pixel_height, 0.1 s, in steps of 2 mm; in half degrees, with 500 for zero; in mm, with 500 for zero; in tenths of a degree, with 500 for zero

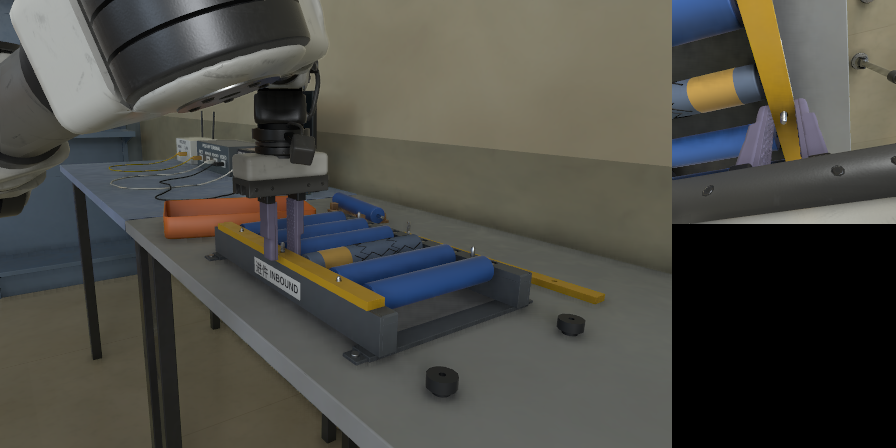R -66 181 608, 1 100 -1, -82 0 -58, 22. Base. Camera 1043, 0 24 97, 100 -2 0

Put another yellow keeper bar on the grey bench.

R282240436500500500488
